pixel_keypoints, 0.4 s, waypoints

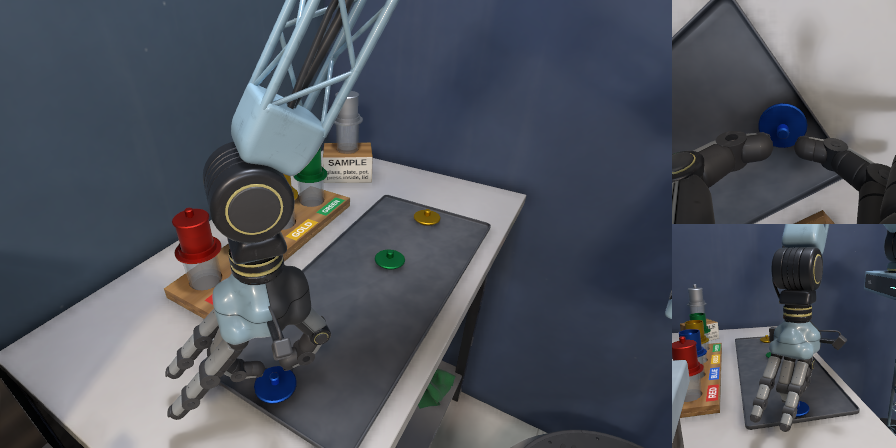R -88 198 578, 1 84 55, -95 18 -26, 20, tips 0 -23 158, 30 123 159, 0 20 160, -30 125 157. Camera 530, -2 -83 -55

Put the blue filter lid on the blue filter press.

R429634520447721515429729521t500506499i500503497m500492500r500501500
